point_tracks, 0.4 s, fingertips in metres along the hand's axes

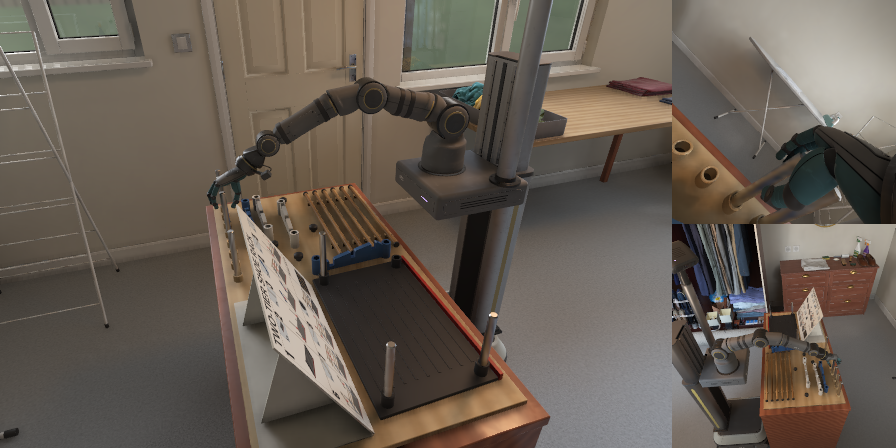R -319 -56 1232, -18 87 45, -94 -1 -35, 35, tips 13 16 104, 20 63 105, 5 64 105. Base. Camera 704, -2 -86 -51
0: (226.5, 164.5, 1.177)
1: (233.6, 203.8, 1.241)
2: (214.0, 203.3, 1.222)
3 thumb: (0.013, 0.016, 0.104)
4 index: (0.020, 0.063, 0.105)
5 middle: (0.005, 0.064, 0.105)
base: (0.000, 0.000, 0.000)

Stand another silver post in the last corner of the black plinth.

0: (226.5, 164.5, 1.177)
1: (230.4, 203.7, 1.238)
2: (217.3, 203.4, 1.225)
3 thumb: (0.014, 0.028, 0.104)
4 index: (0.019, 0.056, 0.105)
5 middle: (0.004, 0.056, 0.103)
